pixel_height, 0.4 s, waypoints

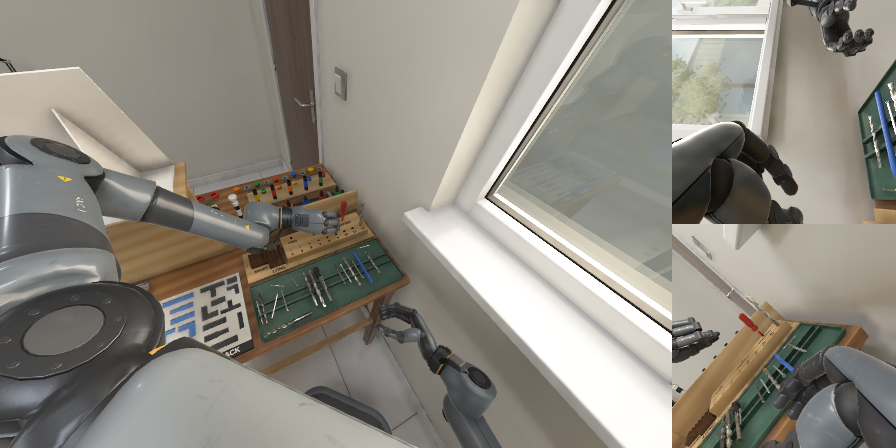R 126 610 209, -95 17 26, 29 16 94, 30, tips 17 23 123, 26 70 125, 6 70 124, -15 70 121. L -7 512 461, 63 53 56, -77 37 51, 3, tips 17 -32 123, 25 -59 124, 6 -44 74, -13 -40 66. Base. Head 20 48. Camera 667, 0 74 67, 100 0 0

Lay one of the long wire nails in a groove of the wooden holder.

R383318057500500500501t500500500i500500500m500500500r500500500 L320247172500501500497t500497500i500503500m500499500r500499499 B500500500
